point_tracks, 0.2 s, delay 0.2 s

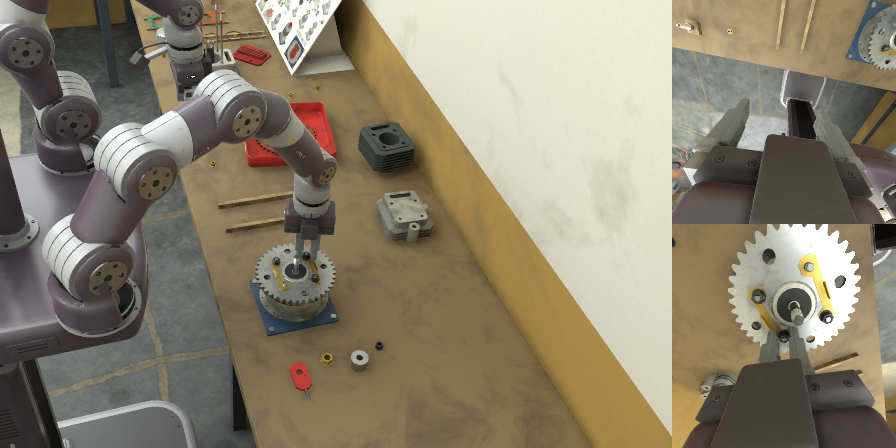R -59 55 1514, -9 72 69, -100 -6 -8, 18. L -288 -224 1484, -8 71 70, 32 68 -66, 94. Base. Camera 1199, 9 -72 -69
0: (309.8, 206.7, 1.431)
1: (315.0, 251.0, 1.516)
2: (296.0, 250.0, 1.513)
10: (184.6, 55.7, 1.400)
11: (193.8, 126.0, 1.446)
12: (182.8, 92.2, 1.522)
base: (0.000, 0.000, 0.000)

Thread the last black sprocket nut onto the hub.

0: (319.2, 202.3, 1.406)
1: (324.8, 246.5, 1.493)
2: (303.8, 247.9, 1.485)
10: (184.3, 55.6, 1.400)
11: (193.5, 125.9, 1.446)
12: (182.6, 92.1, 1.522)
